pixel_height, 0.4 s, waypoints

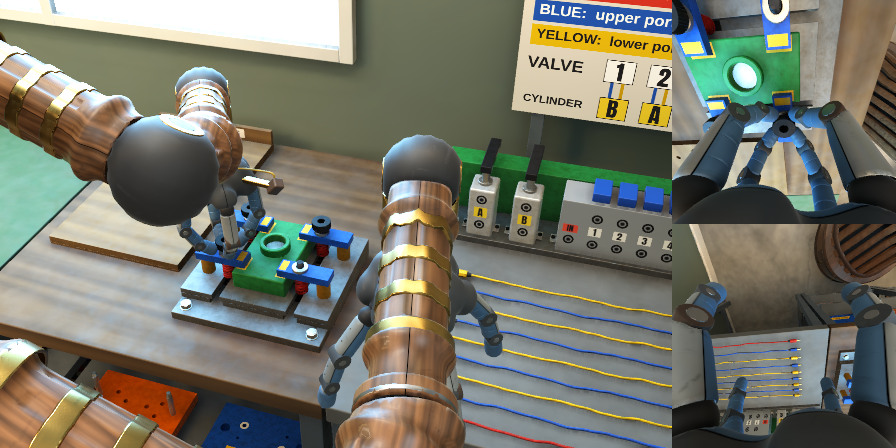R 72 729 658, 0 100 0, -34 0 94, 195, tips 0 -110 179, 109 0 179, 0 109 179, -109 0 179. L -212 844 1056, 0 100 1, 37 1 -93, 27, tips 0 23 178, 23 -1 178, -1 -24 178, -24 0 178. Base. Camera 952, -2 61 79, 100 3 0

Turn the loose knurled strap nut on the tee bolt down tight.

R411368223500500500500 L224240110500596501485t500480489i473504484m501526484r525500485 B500500500
